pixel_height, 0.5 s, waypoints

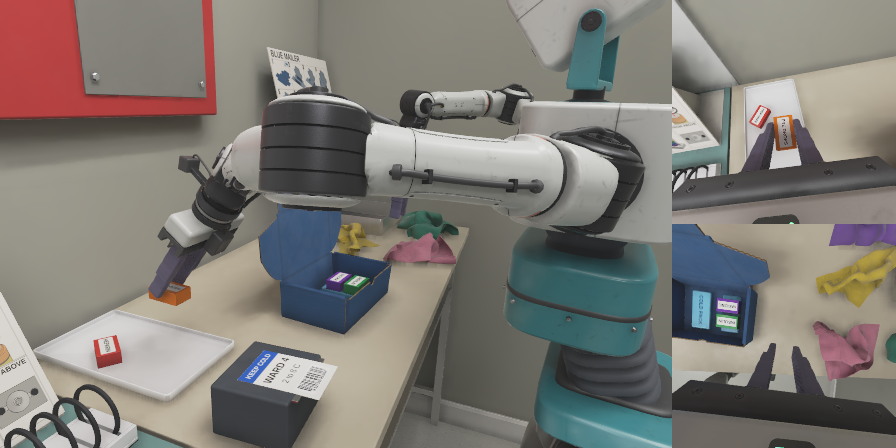R 161 255 1054, -10 99 4, 47 1 88, 30. L -276 303 689, -55 80 25, 41 0 91, 35. Base. Camera 429, 1 27 96, 100 -3 0

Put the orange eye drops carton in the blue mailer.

R397211174500500500500 L266282124500505499493 B500500500
